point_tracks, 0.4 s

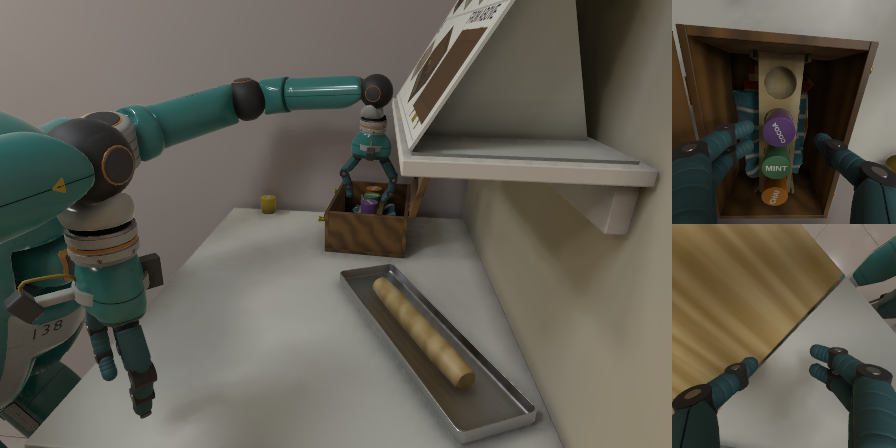R -215 164 484, -1 93 37, -64 -29 71, 56, tips 0 -37 145, 12 36 147, -12 35 146. L 75 -72 1093, -5 90 43, -99 -11 12, 66, tips 0 42 145, 12 -40 146, -12 -41 147. Base. Camera 1269, 2 -93 -37
0: (110.0, 278.3, 0.439)
1: (141.5, 400.7, 0.457)
2: (118.1, 361.7, 0.511)
3: (0.000, -0.037, 0.145)
4: (0.012, 0.036, 0.147)
5: (-0.012, 0.035, 0.146)
10: (370.9, 142.5, 1.042)
11: (348.8, 190.4, 1.098)
12: (384.9, 194.2, 1.088)
13: (0.000, 0.042, 0.145)
14: (0.012, -0.040, 0.146)
15: (-0.012, -0.041, 0.147)
base: (0.000, 0.000, 0.000)

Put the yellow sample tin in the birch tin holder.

0: (109.6, 278.0, 0.439)
1: (141.3, 400.7, 0.456)
2: (117.7, 361.4, 0.511)
4: (0.012, 0.037, 0.147)
5: (-0.012, 0.036, 0.146)
10: (335.6, 131.3, 1.077)
11: (316.0, 178.3, 1.136)
12: (353.3, 180.8, 1.126)
13: (0.000, 0.045, 0.145)
14: (0.012, -0.044, 0.146)
15: (-0.012, -0.044, 0.146)
